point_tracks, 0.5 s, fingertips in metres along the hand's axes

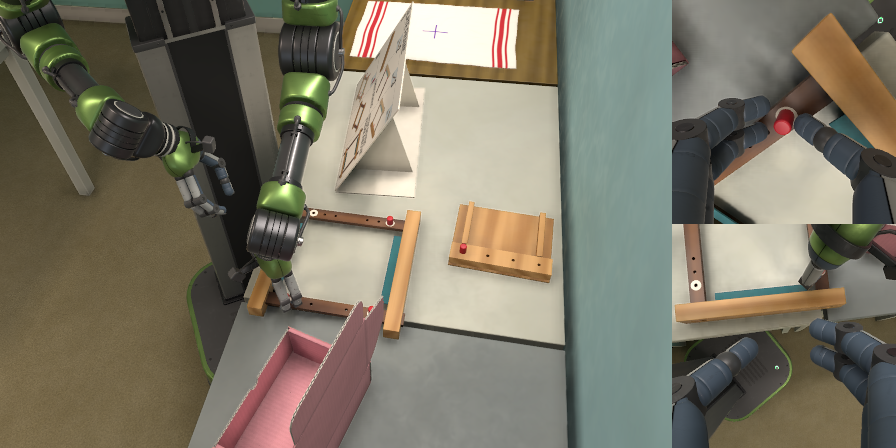R -216 -47 1136, 51 69 51, -26 69 -67, 40, tips 0 -29 145, 12 28 147, -12 28 146. L -99 138 1171, 15 72 68, -45 -56 69, 19, tips 0 17 144, 12 -19 147, -12 -20 146. Base. Camera 1008, -6 -65 -76
0: (178.6, 149.7, 1.075)
1: (226.1, 187.5, 1.157)
2: (213.5, 208.7, 1.116)
3 thumb: (0.000, -0.029, 0.145)
4 index: (0.012, 0.028, 0.147)
5 middle: (-0.012, 0.028, 0.146)
10: (270.2, 251.8, 1.090)
11: (280.1, 288.0, 1.185)
12: (287.9, 301.0, 1.158)
13 thumb: (0.000, 0.017, 0.144)
14 index: (0.012, -0.019, 0.147)
15 middle: (-0.012, -0.020, 0.146)
base: (0.000, 0.000, 0.000)

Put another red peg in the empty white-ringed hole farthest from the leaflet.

0: (178.6, 149.8, 1.075)
1: (226.0, 187.5, 1.157)
2: (213.4, 208.9, 1.116)
10: (275.7, 241.2, 1.076)
11: (283.1, 275.5, 1.178)
12: (296.3, 293.8, 1.140)
13 thumb: (0.000, 0.032, 0.148)
15 middle: (-0.012, -0.019, 0.146)
